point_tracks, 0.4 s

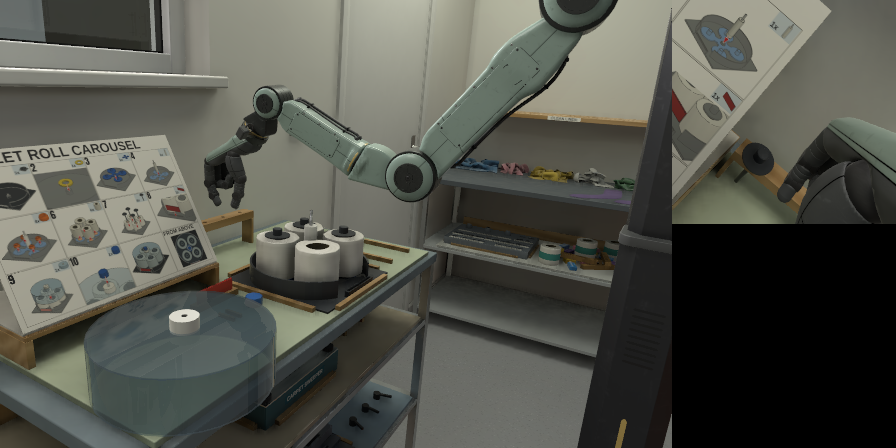R -258 -56 1210, -2 96 28, -89 -15 43, 16, tips 19 32 148, 20 81 150, 8 53 89, -13 49 79. Base. Camera 1342, 5 -96 -27
0: (223.3, 148.0, 1.176)
1: (231.3, 200.1, 1.202)
2: (219.1, 198.1, 1.218)
3: (0.019, 0.032, 0.148)
4: (0.020, 0.081, 0.150)
5: (0.008, 0.053, 0.089)
6: (-0.013, 0.049, 0.079)
base: (0.000, 0.000, 0.000)

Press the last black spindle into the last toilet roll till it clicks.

0: (191.4, 155.6, 1.188)
1: (199.0, 207.1, 1.214)
2: (187.2, 204.8, 1.229)
4: (0.020, 0.080, 0.150)
5: (0.007, 0.053, 0.090)
